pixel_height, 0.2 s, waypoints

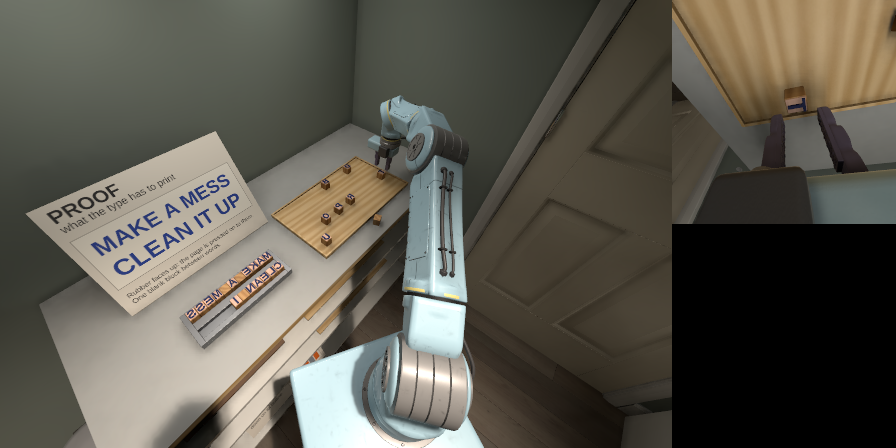R 179 577 781, 0 100 -1, -74 0 67, 34. Head -18 49. Camera 646, 0 75 66, 100 0 0

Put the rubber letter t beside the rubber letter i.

R384168056500501500500
